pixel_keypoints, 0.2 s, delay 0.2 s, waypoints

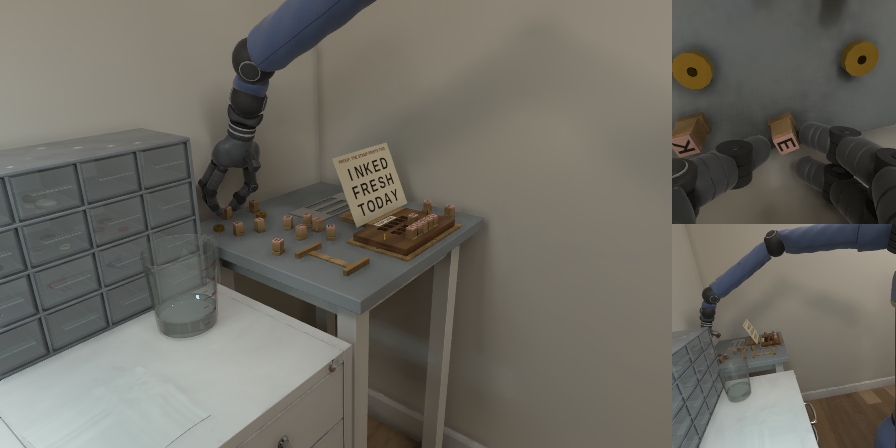R -262 -48 1166, -29 83 48, -76 10 -64, 20, tips 0 -22 176, 15 21 178, -15 21 178. Base. Camera 409, -1 -93 -36

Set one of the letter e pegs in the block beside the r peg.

R399401500396467498384469502t500500500i500500500m500500500 B500500500
